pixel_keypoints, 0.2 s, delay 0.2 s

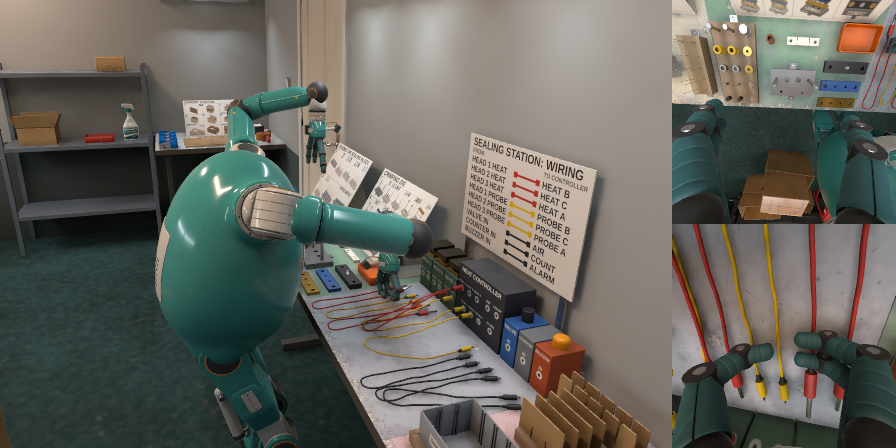R 162 227 1520, 6 99 15, -32 -12 94, 20, tips 0 -19 129, 12 18 130, -12 18 130. L -64 -204 1725, -1 94 34, 31 33 -89, 126, tips 0 75 145, 12 -74 147, -12 -74 147. Base. Camera 733, 1 -94 -34

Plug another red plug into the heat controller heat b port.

R546555497552617494545611499t500500500i500502502m500502502 L480356500
